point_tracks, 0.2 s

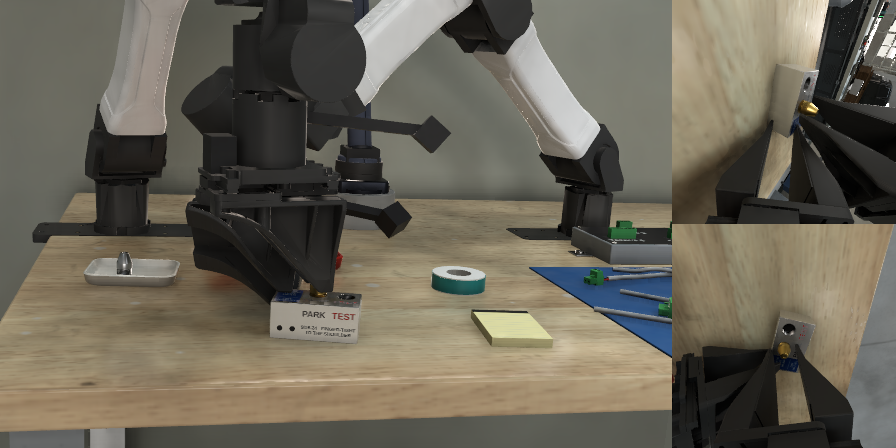R -14 40 698, -3 98 19, 36 19 -91, 26. L -41 57 720, -8 69 -72, -1 -73 -69, 25. Camera 226, 5 -98 -20
0: (322.8, 123.4, 0.675)
1: (308.8, 265.7, 0.719)
2: (328.2, 279.6, 0.677)
10: (302.0, 196.1, 0.807)
11: (284.4, 273.1, 0.705)
12: (287.2, 309.5, 0.736)

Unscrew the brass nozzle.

0: (321.2, 127.3, 0.677)
1: (310.9, 269.2, 0.722)
2: (324.2, 283.2, 0.678)
10: (302.0, 196.0, 0.807)
11: (284.4, 273.4, 0.705)
12: (287.2, 309.1, 0.735)
